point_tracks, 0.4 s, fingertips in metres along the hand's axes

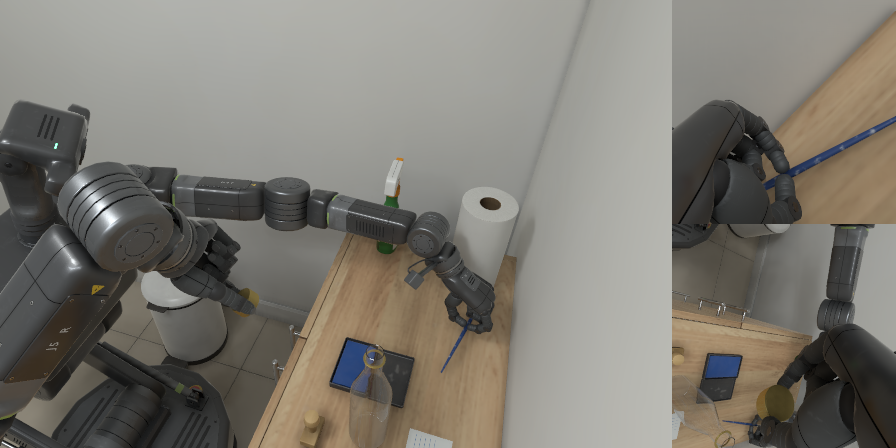R -118 91 602, 64 57 52, -48 -24 85, 15, tips 15 26 124, 15 67 125, 7 45 62, -10 43 56, -22 42 51. L 269 213 1009, 6 79 61, -84 -29 47, 0, tips 18 -37 105, 19 -54 108, 7 -44 65, -10 -42 58, -22 -41 52. Camera 1666, 0 -74 -67
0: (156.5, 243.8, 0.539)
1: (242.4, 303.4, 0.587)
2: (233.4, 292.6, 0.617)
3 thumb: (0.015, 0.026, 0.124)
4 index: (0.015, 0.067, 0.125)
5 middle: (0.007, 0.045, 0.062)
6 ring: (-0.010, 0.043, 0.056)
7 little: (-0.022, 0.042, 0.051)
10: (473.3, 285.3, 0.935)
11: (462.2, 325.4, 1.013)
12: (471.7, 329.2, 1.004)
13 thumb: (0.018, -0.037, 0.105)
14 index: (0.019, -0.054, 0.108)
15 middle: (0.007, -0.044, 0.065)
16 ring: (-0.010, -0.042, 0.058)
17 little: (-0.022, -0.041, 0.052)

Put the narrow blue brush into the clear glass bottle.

0: (156.6, 244.1, 0.539)
1: (240.5, 301.4, 0.593)
2: (235.3, 295.1, 0.610)
3 thumb: (0.016, 0.039, 0.121)
4 index: (0.017, 0.053, 0.121)
7 little: (-0.021, 0.041, 0.051)
10: (465.8, 283.4, 0.924)
11: (457.9, 323.4, 1.003)
12: (467.4, 327.3, 0.993)
13 thumb: (0.018, -0.039, 0.104)
14 index: (0.020, -0.050, 0.106)
16 ring: (-0.010, -0.041, 0.058)
17 little: (-0.021, -0.041, 0.053)
